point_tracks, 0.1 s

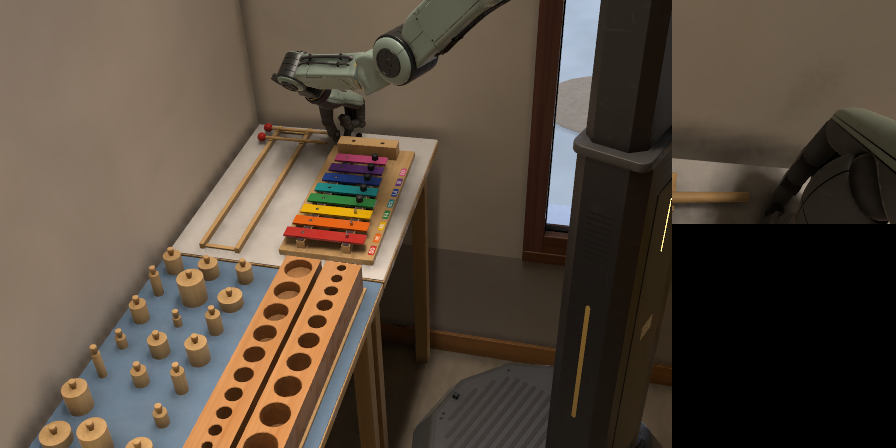R 16 -216 2044, 10 79 61, 77 -45 46, 1, tips 20 42 149, 22 71 151, 8 53 86, -13 48 77. Base. Camera 1814, -8 -80 -60
0: (337.1, 90.6, 1.970)
1: (338.4, 135.8, 2.039)
2: (345.0, 132.4, 2.048)
3: (0.020, 0.042, 0.149)
4: (0.022, 0.071, 0.151)
5: (0.008, 0.053, 0.086)
6: (-0.013, 0.048, 0.077)
base: (0.000, 0.000, 0.000)

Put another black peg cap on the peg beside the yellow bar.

0: (336.8, 85.8, 1.963)
1: (338.4, 131.3, 2.031)
2: (344.7, 128.1, 2.040)
3: (0.020, 0.045, 0.148)
4: (0.022, 0.068, 0.150)
5: (0.008, 0.053, 0.085)
